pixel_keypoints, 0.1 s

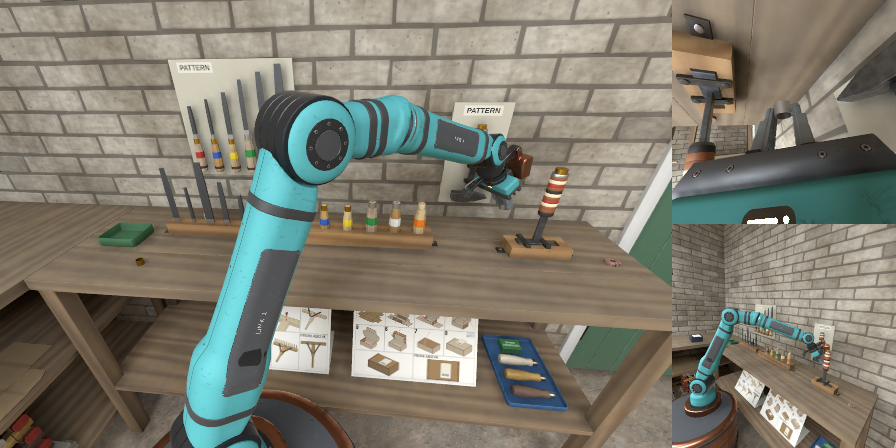R 511 -62 908, 56 57 60, -41 -44 80, 22. Camera 507, -1 -87 -49

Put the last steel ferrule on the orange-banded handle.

R637414462653458473647454454
